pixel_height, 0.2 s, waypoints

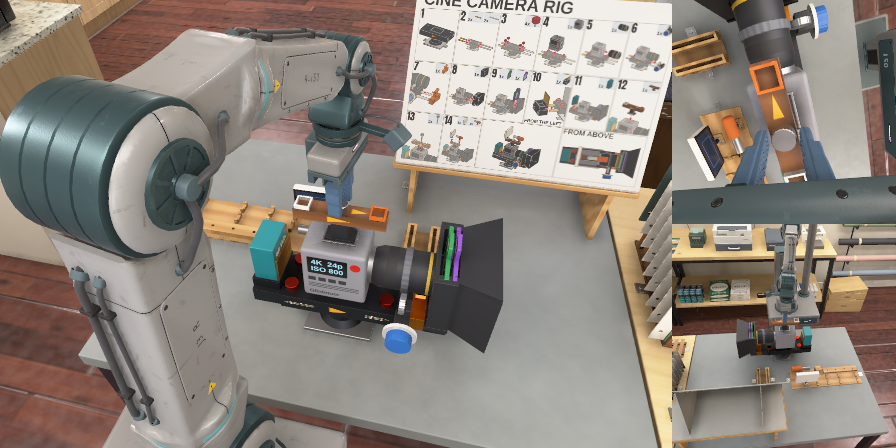R -5 500 550, 0 100 0, -39 0 -92, 30. Base. Camera 795, -2 71 71, 100 2 0

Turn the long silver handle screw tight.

R339200296500437500500 B500500500
